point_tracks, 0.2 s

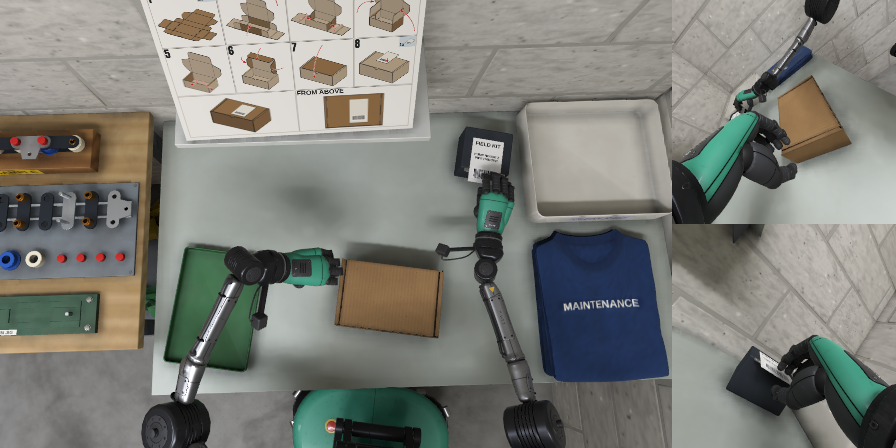R 359 -95 1175, 13 -61 78, 12 -77 -63, 24, tips 15 27 125, 21 66 125, 4 67 125, -13 67 122, -27 69 110. L -36 121 1053, 14 20 97, -99 7 13, 30, tips 15 -24 124, 21 -69 126, 4 -70 125, -12 -70 121, -27 -72 109. Base. Camera 1211, 0 -20 -98
0: (488.5, 213.4, 1.081)
1: (479.9, 191.2, 1.189)
2: (485.5, 176.3, 1.161)
3: (0.015, 0.027, 0.125)
4: (0.021, 0.066, 0.125)
5: (0.004, 0.067, 0.125)
6: (-0.013, 0.067, 0.122)
7: (-0.027, 0.069, 0.110)
10: (307.7, 273.2, 0.937)
11: (307.1, 279.1, 1.057)
12: (329.8, 277.8, 1.050)
13: (0.015, -0.024, 0.124)
14: (0.021, -0.069, 0.126)
15: (0.004, -0.070, 0.125)
16: (-0.012, -0.070, 0.121)
17: (-0.027, -0.072, 0.109)
base: (0.000, 0.000, 0.000)

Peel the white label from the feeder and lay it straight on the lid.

0: (488.8, 207.0, 1.086)
1: (480.3, 185.4, 1.193)
2: (485.9, 170.5, 1.165)
4: (0.021, 0.065, 0.125)
5: (0.004, 0.066, 0.125)
10: (307.7, 273.1, 0.937)
11: (307.2, 279.1, 1.057)
12: (329.7, 277.7, 1.050)
13: (0.015, -0.025, 0.124)
14: (0.021, -0.068, 0.125)
16: (-0.012, -0.071, 0.122)
